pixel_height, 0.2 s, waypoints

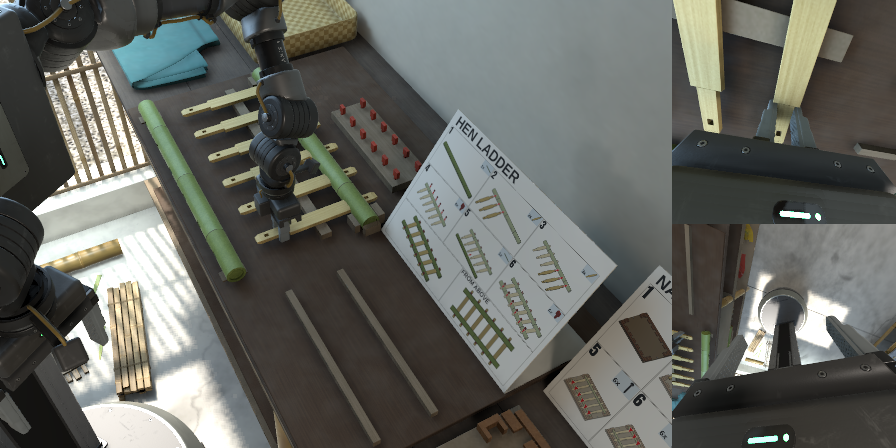R -295 669 387, 0 100 0, -48 0 -88, 110. L -107 1061 949, 0 100 0, 46 0 -89, 19. Base. Camera 1092, 0 74 67, 100 0 0

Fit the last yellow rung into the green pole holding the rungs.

R059375423 L280230031500500499513
